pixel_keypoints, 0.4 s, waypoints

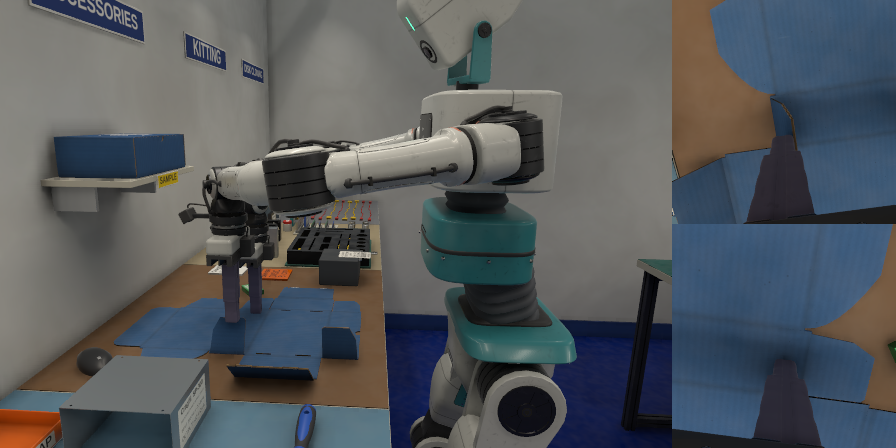R -190 199 1119, 0 98 22, 8 -21 97, 0. L -202 178 919, -1 98 21, 8 -21 98, 0. Base. Camera 449, 1 -98 -21

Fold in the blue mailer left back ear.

R418556502419630502421625501 L399557547403637548400645543 B500500500
